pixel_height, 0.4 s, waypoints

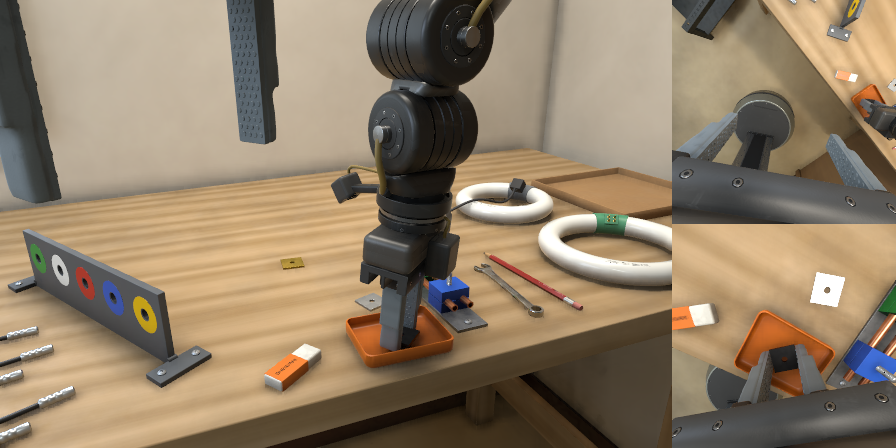R 57 293 467, -8 100 5, 51 0 86, 30. L -81 45 238, 0 100 0, 59 0 81, 110. Camera 310, -1 35 94, 100 3 0

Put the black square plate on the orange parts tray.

R398327017500500501515 L164138265
